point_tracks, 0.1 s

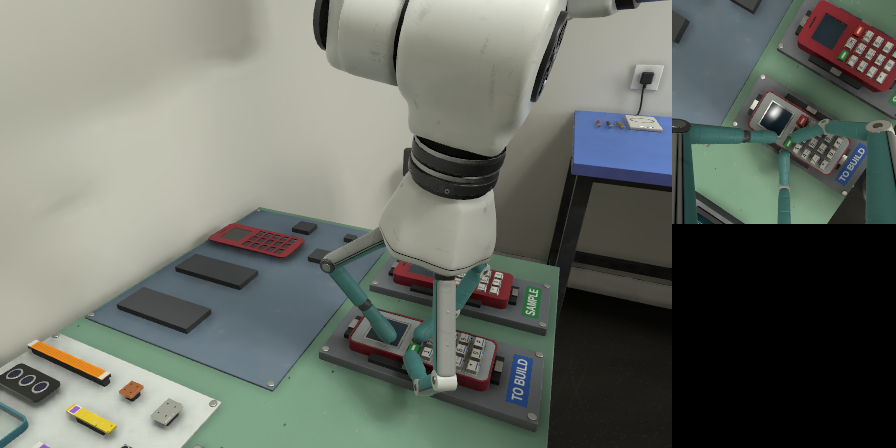R 63 130 428, -8 80 59, 90 31 -30, 21, tips 0 -17 168, 15 9 167, -14 9 167. Base. Camera 1105, -1 -90 -43
0: (425.7, 266.0, 0.357)
1: (381.0, 351.3, 0.434)
2: (421.7, 368.4, 0.422)
3: (0.000, -0.017, 0.168)
4: (0.015, 0.009, 0.167)
5: (-0.014, 0.009, 0.167)
base: (0.000, 0.000, 0.000)

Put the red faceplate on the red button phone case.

0: (426.0, 250.4, 0.352)
1: (377.5, 338.1, 0.431)
2: (426.2, 358.6, 0.416)
3: (0.000, -0.023, 0.168)
4: (0.019, 0.011, 0.167)
5: (-0.020, 0.011, 0.167)
